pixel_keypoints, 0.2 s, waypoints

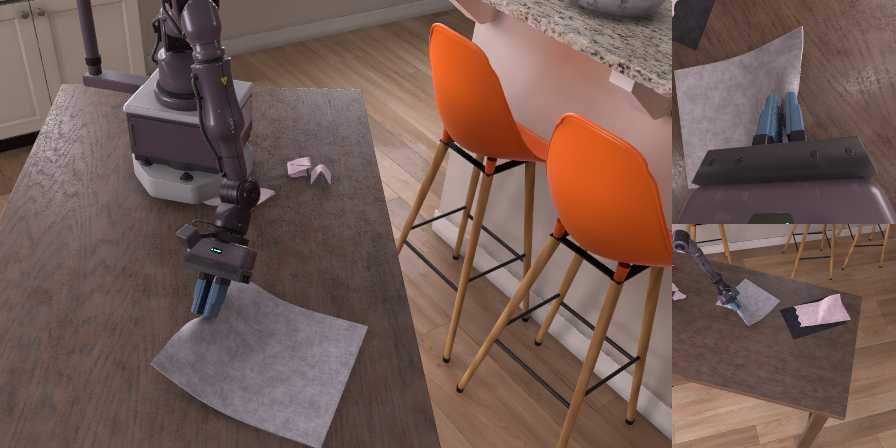R -196 126 1061, -27 96 -10, -95 -24 21, 9. Camera 1787, 6 -78 -63

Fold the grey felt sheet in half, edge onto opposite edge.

R409493475396612475379605475
